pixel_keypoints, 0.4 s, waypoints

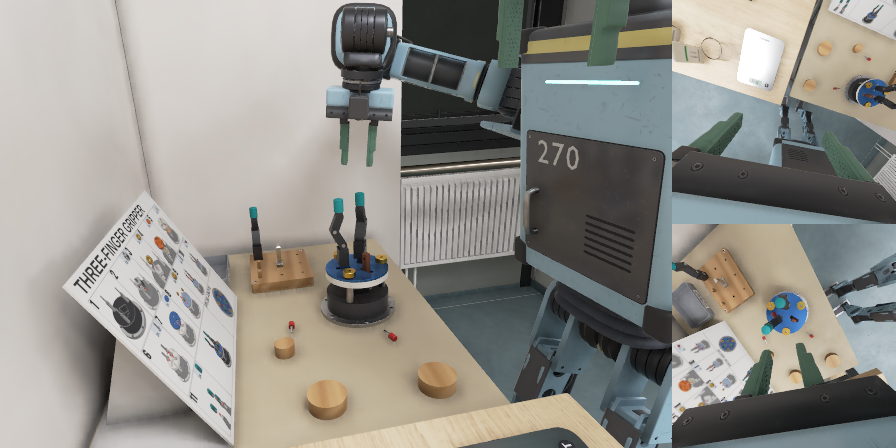R 38 -118 783, -3 90 42, 99 8 -9, 34. L 205 -163 419, 4 94 33, -29 -31 91, 110. Base. Camera 473, -4 -94 -33

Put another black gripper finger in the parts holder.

R523348639511438624537440611 L726090502666250501767240501
